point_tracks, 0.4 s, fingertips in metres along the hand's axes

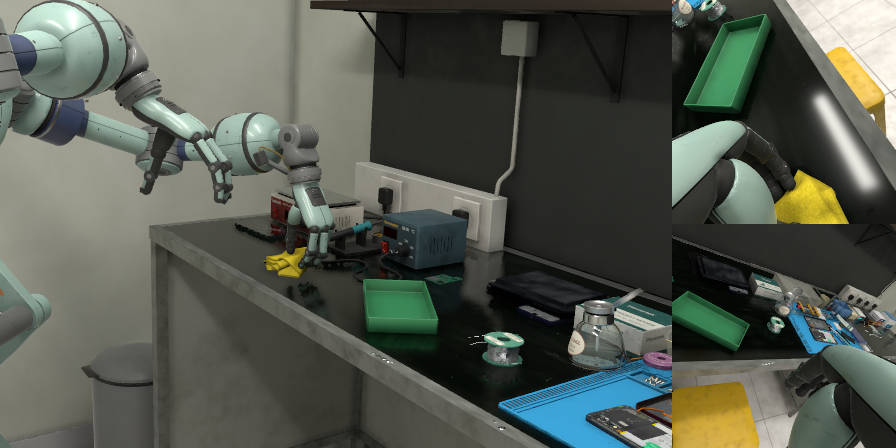R -215 -49 1166, -4 97 23, 98 8 -18, 96, tips 15 -12 123, 21 106 124, 4 106 125, -13 107 122. L -71 58 1556, -28 84 46, -62 -53 58, 30, tips 15 -24 125, 23 -69 126, 6 -70 125, -10 -40 66. Camera 460, 4 -97 -23
0: (183.7, 103.8, 1.138)
1: (146.1, 185.6, 1.176)
2: (223.2, 191.6, 1.155)
3 thumb: (0.015, -0.012, 0.123)
4 index: (0.021, 0.106, 0.124)
5 middle: (0.004, 0.106, 0.125)
6 ring: (-0.013, 0.107, 0.122)
10: (314.6, 199.7, 1.501)
11: (290.0, 246.5, 1.571)
12: (305.7, 261.0, 1.542)
13 thumb: (0.015, -0.024, 0.125)
14 index: (0.023, -0.069, 0.126)
15 middle: (0.006, -0.070, 0.125)
16 ring: (-0.010, -0.040, 0.066)

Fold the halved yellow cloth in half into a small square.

10: (315.4, 192.7, 1.497)
11: (291.7, 241.2, 1.565)
12: (307.6, 254.9, 1.535)
13 thumb: (0.015, -0.025, 0.124)
14 index: (0.024, -0.069, 0.126)
15 middle: (0.006, -0.070, 0.126)
